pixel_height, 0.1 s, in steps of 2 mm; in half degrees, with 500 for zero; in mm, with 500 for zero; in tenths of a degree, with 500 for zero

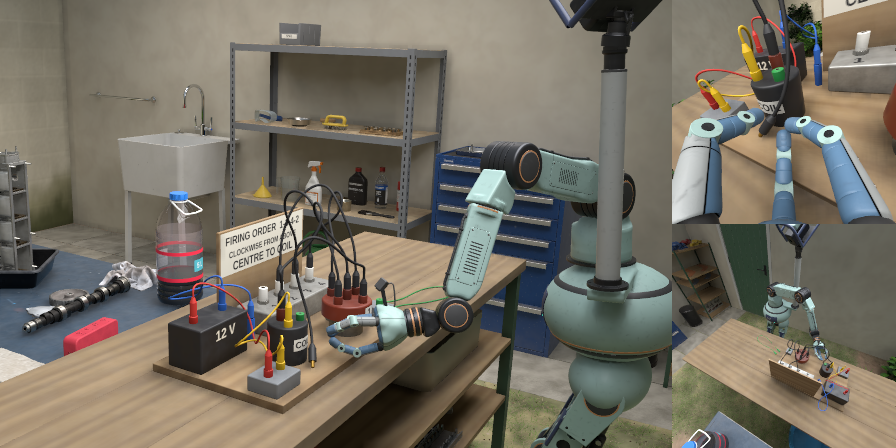R 18 584 1412, -98 20 -4, 12 68 72, 20, tips 0 -34 146, 8 5 147, -8 5 146. Base. Camera 1491, 1 24 97, 100 -3 0

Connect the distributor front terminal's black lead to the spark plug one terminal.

R332335453500500500499t500501500i500500500m500499500
